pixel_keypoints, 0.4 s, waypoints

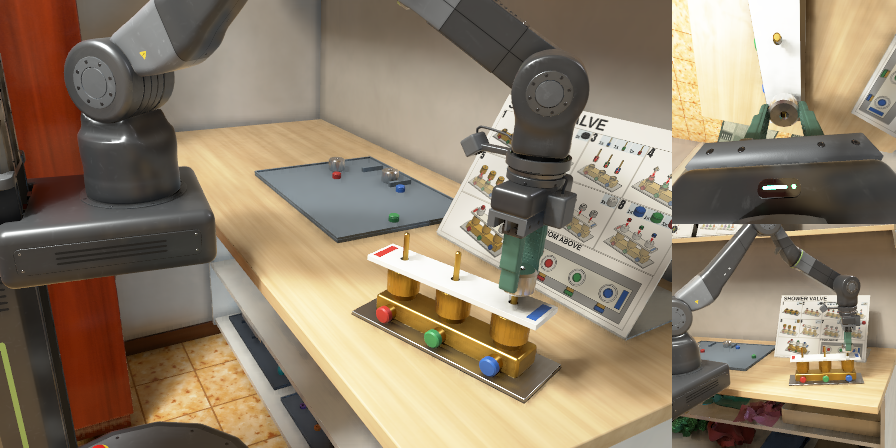R 223 61 709, -2 92 39, 69 -26 67, 41. Base. Camera 1258, 2 -92 -38

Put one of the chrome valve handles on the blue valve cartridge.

R693456510664609503693578515 B500500500
